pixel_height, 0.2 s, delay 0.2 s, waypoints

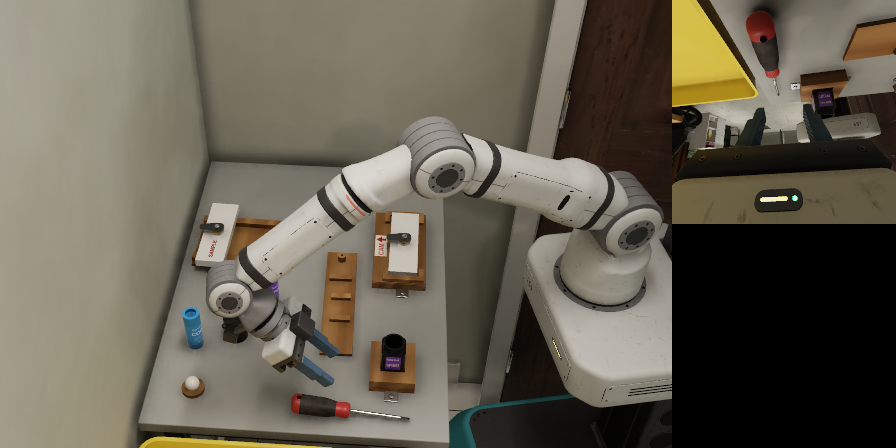R -13 1153 892, 67 73 -9, 13 0 99, 50. Camera 1262, 0 68 73, 100 0 0

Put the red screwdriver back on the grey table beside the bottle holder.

R331348138502500512500
